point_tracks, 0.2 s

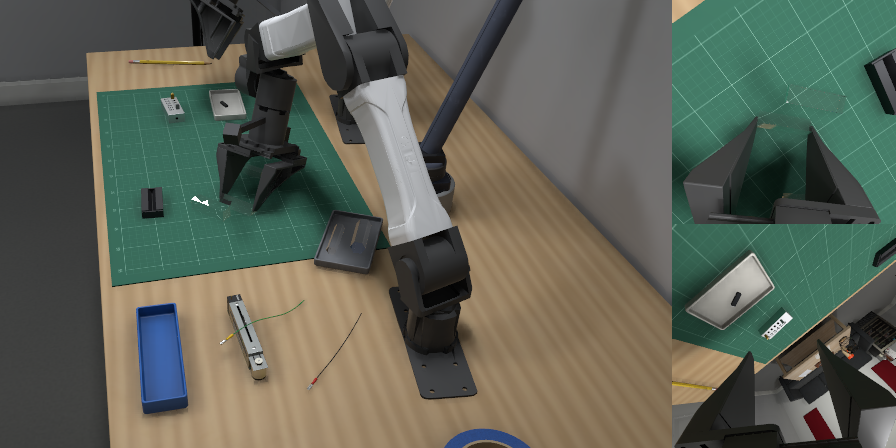R -218 -314 1348, -55 82 16, 2 20 -98, 75. L -150 -41 1151, -23 93 29, -87 -33 36, 59. Camera 660, 6 -81 -58
0: (250.6, -5.3, 1.329)
1: (219.0, 52.2, 1.395)
2: (211.9, 51.0, 1.302)
10: (253.7, 122.3, 1.116)
11: (218.0, 189.0, 1.165)
12: (260.0, 204.9, 1.136)

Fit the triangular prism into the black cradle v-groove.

0: (250.6, -5.3, 1.329)
1: (219.0, 52.2, 1.394)
2: (211.9, 51.0, 1.302)
10: (253.7, 122.3, 1.116)
11: (218.8, 189.3, 1.165)
12: (259.1, 204.5, 1.137)
